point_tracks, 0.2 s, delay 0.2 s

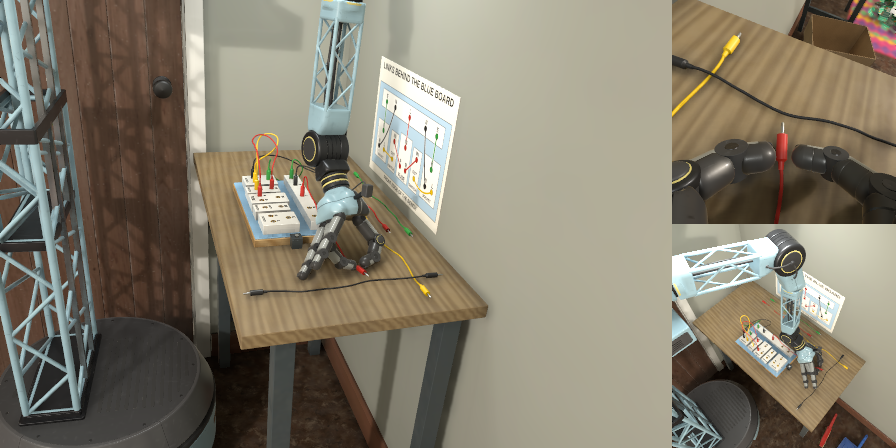R 48 91 1192, 26 93 -25, -80 7 -59, 13, tips 0 -19 158, 30 124 157, 0 17 160, -30 121 160. Camera 616, 8 -89 -44
0: (342.9, 213.2, 1.222)
1: (364.2, 265.3, 1.202)
2: (351.9, 267.1, 1.182)
3: (0.000, -0.019, 0.158)
4: (0.030, 0.124, 0.157)
5: (0.000, 0.017, 0.160)
6: (-0.030, 0.121, 0.160)

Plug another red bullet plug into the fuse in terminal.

0: (342.9, 213.2, 1.222)
1: (361.8, 265.6, 1.198)
2: (354.4, 266.7, 1.186)
3: (0.000, -0.013, 0.158)
4: (0.030, 0.125, 0.157)
5: (0.000, 0.009, 0.160)
6: (-0.030, 0.125, 0.157)
